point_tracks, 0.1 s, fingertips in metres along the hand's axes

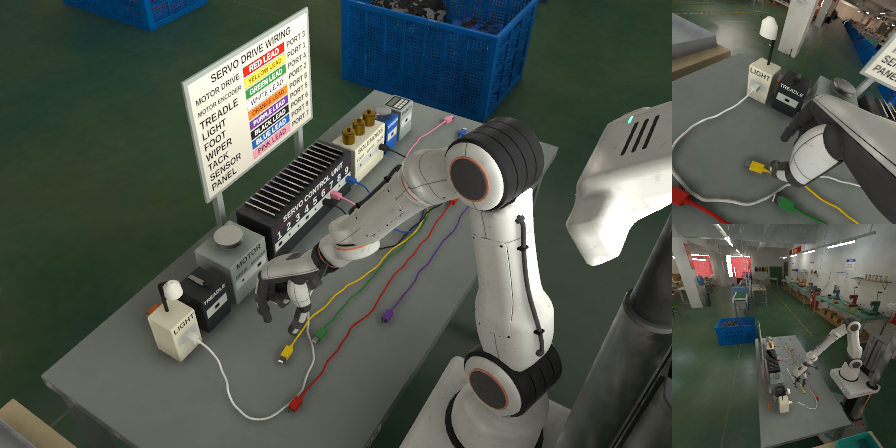R -120 209 1305, -12 87 49, -86 -33 38, 26, tips 21 34 177, 21 99 178, 9 62 105, -14 57 94, -30 56 84. Base. Camera 1095, -1 -74 -67
0: (283.3, 273.9, 1.247)
1: (288.0, 324.0, 1.297)
2: (270.5, 315.8, 1.314)
3 thumb: (0.021, 0.034, 0.177)
4 index: (0.021, 0.099, 0.178)
5 middle: (0.009, 0.062, 0.105)
6 ring: (-0.014, 0.057, 0.094)
7 little: (-0.030, 0.056, 0.084)
base: (0.000, 0.000, 0.000)

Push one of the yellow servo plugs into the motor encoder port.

0: (287.9, 275.6, 1.243)
1: (294.0, 325.7, 1.292)
2: (275.5, 318.8, 1.307)
5 middle: (0.009, 0.061, 0.105)
6 ring: (-0.014, 0.057, 0.093)
7 little: (-0.030, 0.056, 0.083)
